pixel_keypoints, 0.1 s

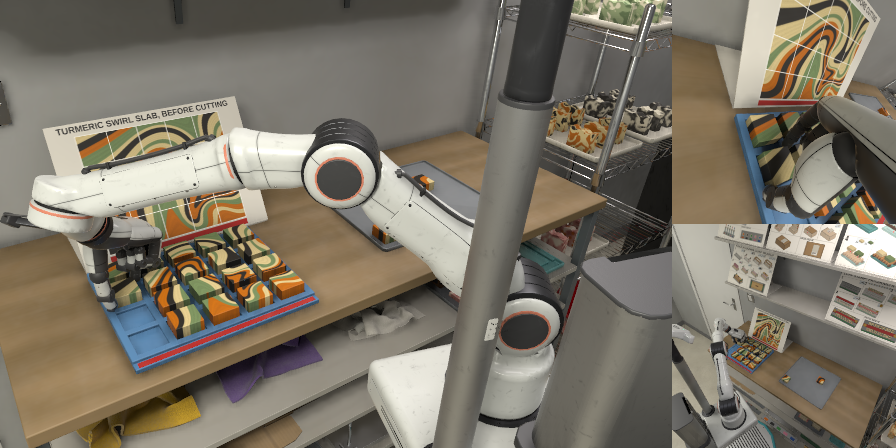R -402 119 1095, -4 85 52, 20 -50 84, 43, tips 21 22 176, 21 110 178, 9 64 90, -15 60 80, -31 59 72. Base. Camera 724, 4 -85 -52

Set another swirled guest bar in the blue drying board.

R278513501278610499297578503t500496500i500504500m500500500r500500500l501500500 B500500500
